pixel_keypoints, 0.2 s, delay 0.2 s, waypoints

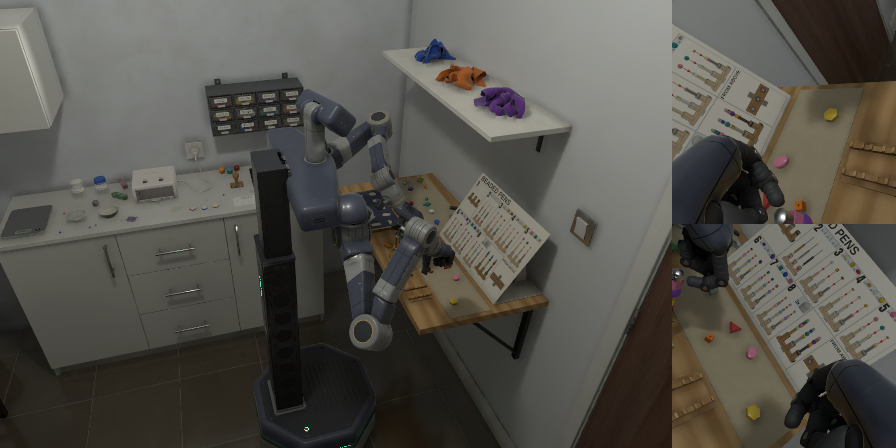R 295 139 1550, 0 82 57, 70 -41 59, 13, tips 17 27 106, 18 66 108, 6 43 74, -10 40 66, -21 39 59. L 254 55 1764, 0 82 57, -91 -24 35, 9, tips 18 -30 106, 18 -64 108, 6 -43 74, -10 -41 66, -22 -39 60. Base. Camera 2062, 0 -82 -57

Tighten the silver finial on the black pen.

R599519500592570500598563500i500500500m500500500r500500500l500500500 L574479500569523497574523503t500500500i500500500m500500500l500500500 B500500500
